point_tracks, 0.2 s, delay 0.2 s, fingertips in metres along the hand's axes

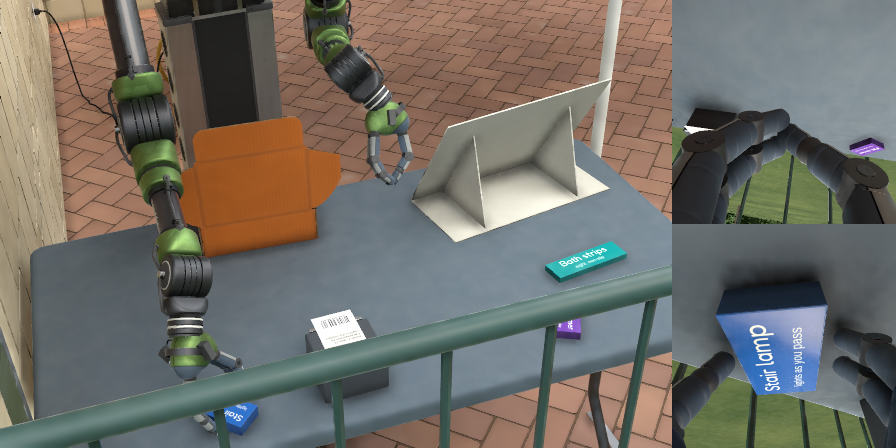R -191 313 1529, 43 84 33, 47 -52 71, 72, tips 0 -45 146, 12 44 147, -12 44 147. L 113 -96 1804, 9 100 3, 97 -10 23, 0, tips 0 4 145, 12 -5 146, -12 -5 146. Base. Camera 1876, -5 -82 -57
0: (189.8, 349.7, 1.489)
1: (208.5, 423.2, 1.496)
2: (238.3, 387.3, 1.562)
3 thumb: (0.000, -0.045, 0.146)
4 index: (0.012, 0.044, 0.147)
5 middle: (-0.012, 0.044, 0.147)
10: (385.5, 116.7, 1.801)
11: (395.6, 175.4, 1.806)
12: (386.2, 176.2, 1.802)
13 thumb: (0.000, 0.004, 0.145)
14 index: (0.012, -0.005, 0.146)
15 middle: (-0.012, -0.005, 0.146)
base: (0.000, 0.000, 0.000)

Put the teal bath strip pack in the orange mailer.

0: (189.5, 350.6, 1.489)
1: (209.2, 422.9, 1.498)
2: (237.0, 389.4, 1.559)
3 thumb: (0.000, -0.040, 0.146)
4 index: (0.012, 0.040, 0.146)
5 middle: (-0.012, 0.039, 0.147)
10: (385.5, 116.8, 1.801)
11: (395.6, 175.4, 1.806)
12: (386.2, 176.3, 1.802)
13 thumb: (0.000, 0.003, 0.144)
14 index: (0.012, -0.003, 0.145)
15 middle: (-0.012, -0.003, 0.146)
